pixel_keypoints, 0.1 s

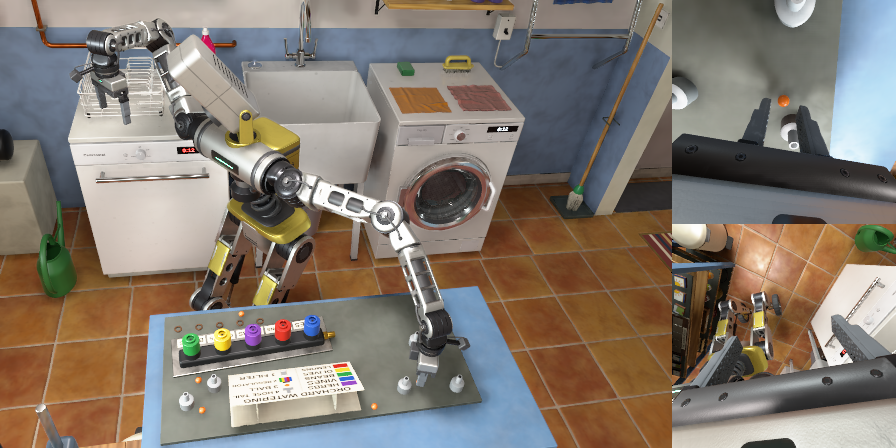R -644 -327 1682, -8 76 65, -75 -48 46, 110. L 223 396 1509, -8 76 65, -16 63 -76, 32. Base. Camera 1316, 8 -76 -65

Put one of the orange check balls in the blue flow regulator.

R272275500 L590689509582743509583719508 B500500500
